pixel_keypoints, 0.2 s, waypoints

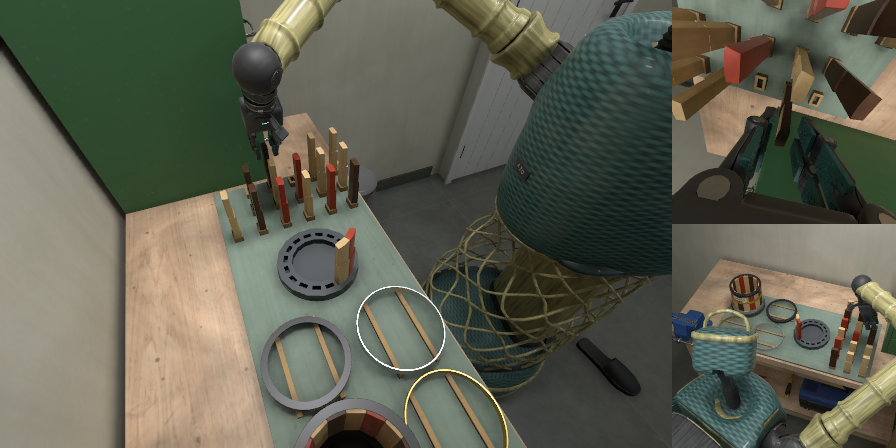R -174 -192 799, -14 37 92, -92 28 -26, 29. Base. Camera 653, 1 -65 -76

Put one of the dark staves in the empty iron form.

R426342518439386516420393516 B500500500
